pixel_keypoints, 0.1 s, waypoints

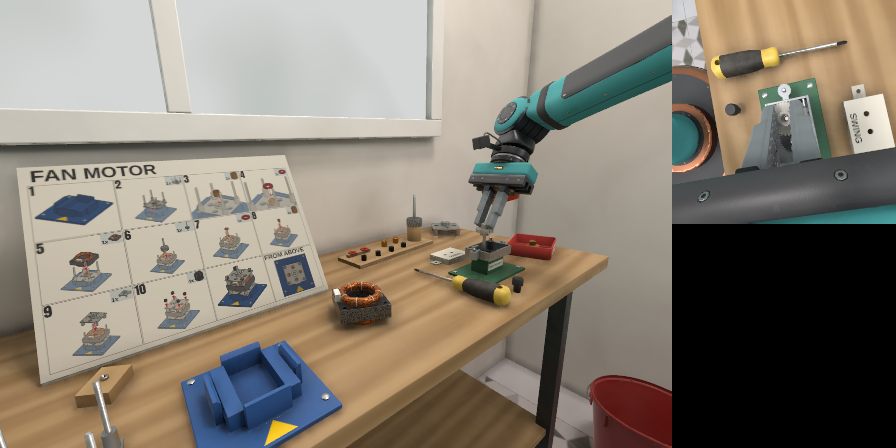R 302 -6 617, -39 92 -9, -56 -16 81, 13. Camera 262, -5 -97 -22

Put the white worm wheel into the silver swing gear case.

R666427506651508514642505498
